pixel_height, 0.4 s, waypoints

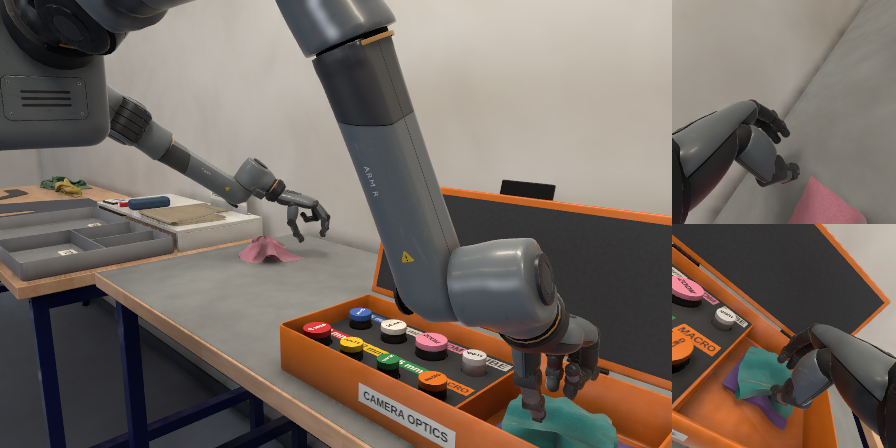R 238 315 545, 16 98 13, 72 -21 66, 35, tips 17 21 123, 26 72 124, 6 73 124, -13 40 67. L -67 330 1396, 25 97 3, -96 25 -12, 42, tips 17 -17 123, 26 -76 124, 6 -76 124, -13 -40 67. Camera 397, 0 21 98, 100 0 0

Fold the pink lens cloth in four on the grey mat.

R550362120500500500501t500500500i500501500m500500500r500501500 L310233067500499500501t500500500i500500500m500500500r500500500
